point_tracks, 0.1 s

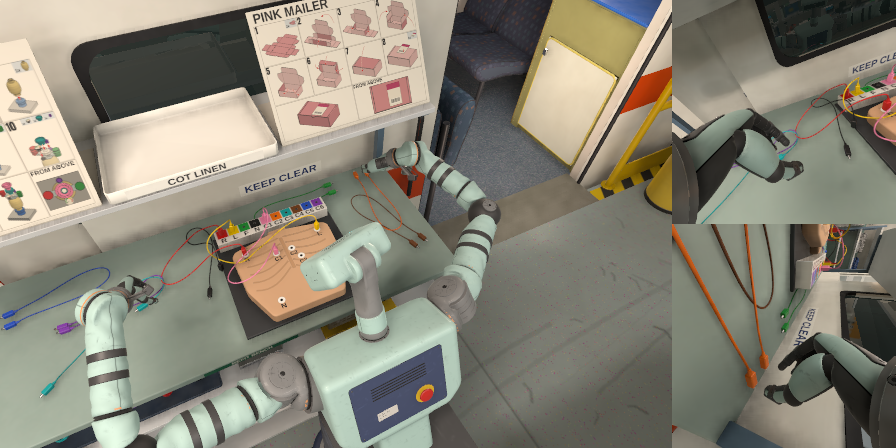R 116 -195 1528, -22 -7 97, -95 26 -20, 16, tips 13 19 105, 13 59 106, 5 37 63. L -449 171 1064, 35 38 86, 62 59 -52, 16, tips 13 -19 104, 13 -59 105, 5 -37 62. Base. Camera 1096, -2 -65 -76
0: (379.4, 164.9, 1.411)
1: (373.2, 165.8, 1.531)
2: (363.6, 168.2, 1.524)
3: (0.013, 0.019, 0.105)
4: (0.013, 0.059, 0.106)
5: (0.005, 0.037, 0.063)
10: (110.6, 280.2, 0.962)
11: (152.6, 298.6, 1.055)
12: (146.6, 288.5, 1.074)
13: (0.013, -0.019, 0.104)
14: (0.013, -0.059, 0.105)
15: (0.005, -0.037, 0.062)
base: (0.000, 0.000, 0.000)

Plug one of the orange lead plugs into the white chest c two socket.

0: (379.6, 164.6, 1.411)
1: (373.4, 165.5, 1.532)
2: (363.7, 167.9, 1.525)
5: (0.005, 0.037, 0.062)
10: (111.1, 280.1, 0.963)
11: (153.0, 298.5, 1.056)
12: (147.0, 288.4, 1.075)
13: (0.013, -0.020, 0.104)
14: (0.013, -0.060, 0.105)
